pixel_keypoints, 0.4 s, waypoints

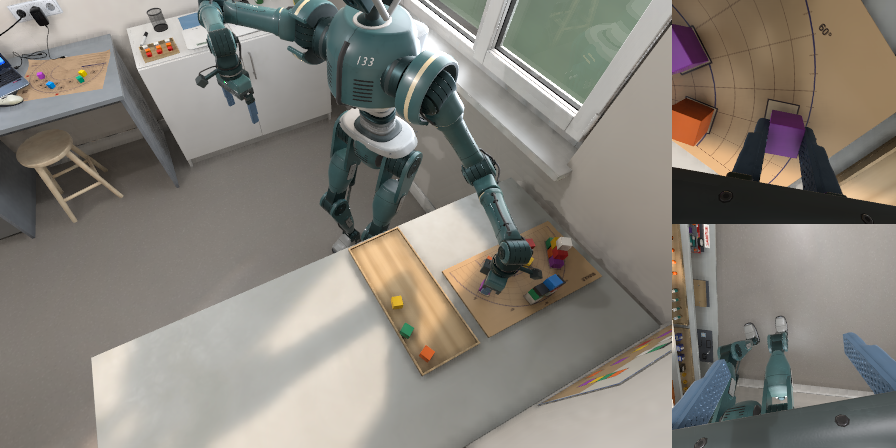R -285 -348 1072, 3 55 83, -71 -57 40, 110. L 457 187 1061, 3 55 83, -51 73 -47, 29. Base. Camera 1050, -3 -55 -83

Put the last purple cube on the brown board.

R395276500 L663566513647601514651585510
